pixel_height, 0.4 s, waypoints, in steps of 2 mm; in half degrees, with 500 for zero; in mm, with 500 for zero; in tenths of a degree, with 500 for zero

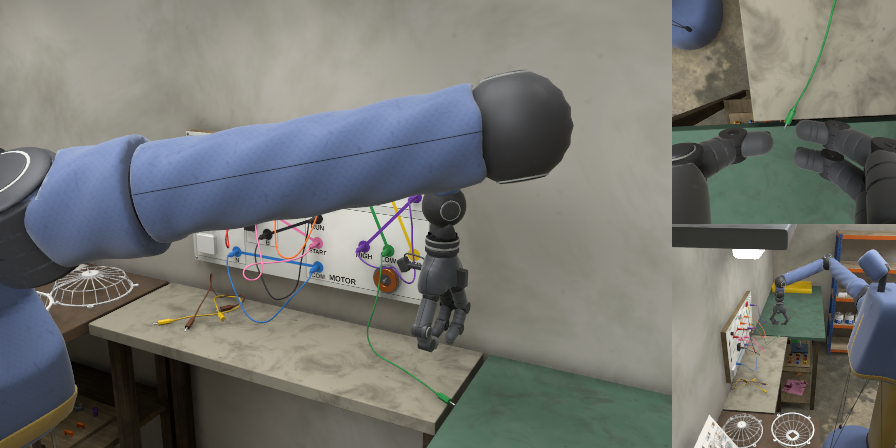R 185 580 1132, 0 100 -1, 58 1 82, 21, tips 0 -22 158, 15 20 160, -15 21 160. Base. Camera 1526, 0 29 96, 100 1 0

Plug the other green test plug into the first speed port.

R450356461501525499499t500500501i500500500m500500500 B500500500
